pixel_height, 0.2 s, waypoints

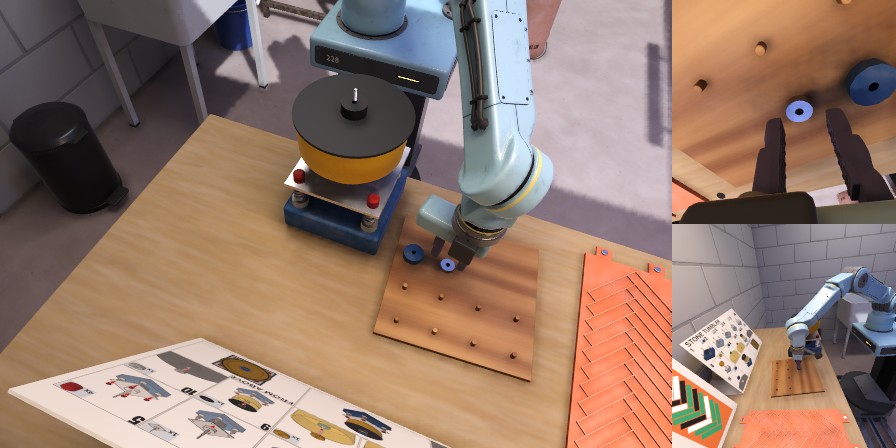R 200 563 336, 0 100 0, -82 0 57, 31. Base. Camera 605, 2 82 58, 100 -3 0

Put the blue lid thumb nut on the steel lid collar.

R457263033500500500500
